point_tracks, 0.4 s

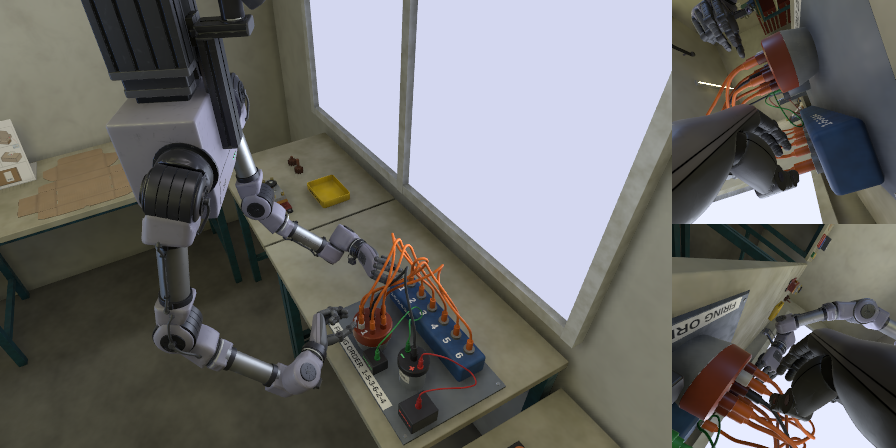R 33 264 1260, 87 -30 40, -50 -53 69, 27, tips 15 26 124, 22 68 125, 5 68 125, -11 40 66, -27 38 59. L 194 157 1430, 97 24 -5, 17 -51 84, 28, tips 15 -25 124, 22 -68 125, 5 -68 125, -11 -40 66, -27 -38 59. Base. Camera 1983, -6 -77 -64
0: (308.3, 336.3, 1.212)
1: (351.4, 324.6, 1.244)
2: (342.6, 313.3, 1.276)
3: (0.015, 0.026, 0.124)
4: (0.022, 0.068, 0.125)
5: (0.005, 0.068, 0.125)
6: (-0.011, 0.040, 0.066)
7: (-0.027, 0.038, 0.059)
10: (359.6, 263.7, 1.435)
11: (397.3, 268.5, 1.450)
12: (396.5, 277.8, 1.409)
13: (0.015, -0.025, 0.124)
14: (0.022, -0.068, 0.125)
15: (0.005, -0.068, 0.125)
16: (-0.011, -0.040, 0.066)
17: (-0.027, -0.038, 0.059)
base: (0.000, 0.000, 0.000)

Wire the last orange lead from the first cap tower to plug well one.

0: (284.8, 334.4, 1.157)
1: (330.5, 322.1, 1.190)
2: (322.1, 310.7, 1.221)
3: (0.015, 0.027, 0.124)
4: (0.022, 0.067, 0.125)
5: (0.005, 0.067, 0.125)
7: (-0.027, 0.037, 0.059)
10: (340.7, 250.4, 1.412)
11: (379.2, 255.5, 1.426)
12: (377.8, 264.3, 1.387)
14: (0.022, -0.069, 0.125)
17: (-0.027, -0.038, 0.060)
